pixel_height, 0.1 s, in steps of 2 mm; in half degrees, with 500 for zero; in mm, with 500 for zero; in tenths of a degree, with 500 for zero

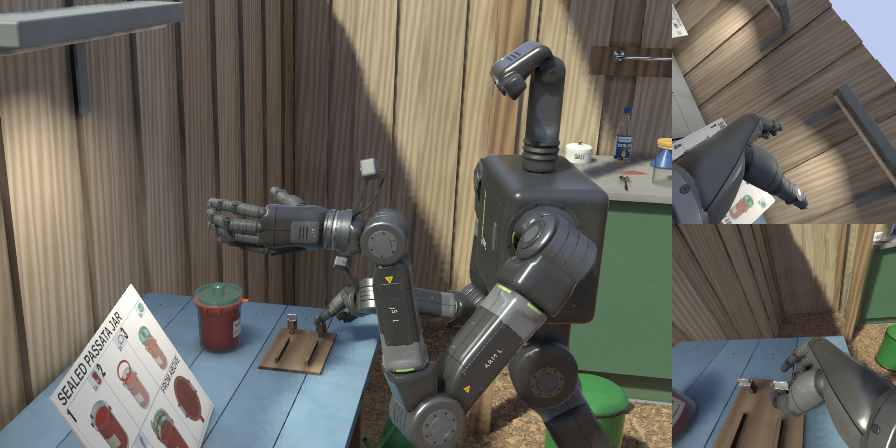R -20 789 1712, -71 67 24, 30 -2 95, 20, tips 15 22 124, 15 71 126, 6 44 74, -10 40 66, -21 39 60. L -130 343 1158, -69 -10 72, 73 -2 69, 96, tips 15 12 123, 21 -106 124, 4 -106 125, -13 -107 122, -28 -104 102. Base. Camera 1692, 0 31 95, 100 -2 0

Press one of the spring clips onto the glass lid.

R321316449500500500499t500500500i500500500m500500500r500500500l500500500 L246199675 B500500500
